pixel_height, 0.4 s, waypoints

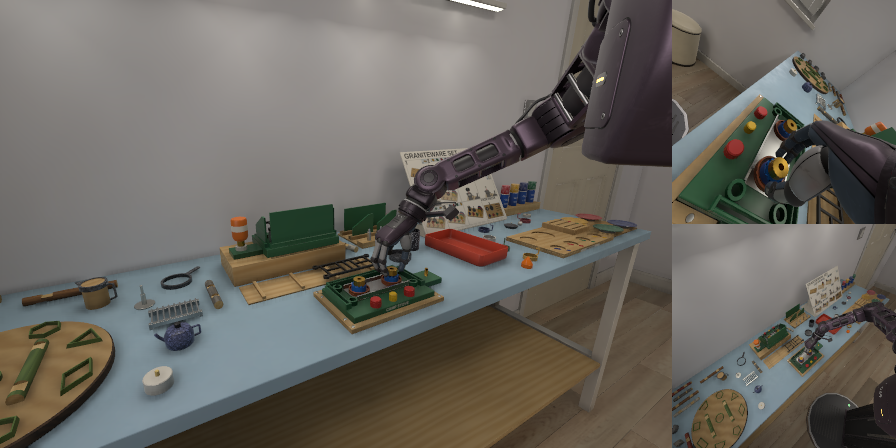R 120 298 646, 1 100 0, -92 1 -39, 30, tips 12 18 105, 20 60 105, 6 60 106, -8 33 55, -18 33 50. Base. Camera 355, 0 29 96, 100 1 0

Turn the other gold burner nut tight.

R391267059499427501488t500506499i500495500m500495499r500500500l500500499 B500500500
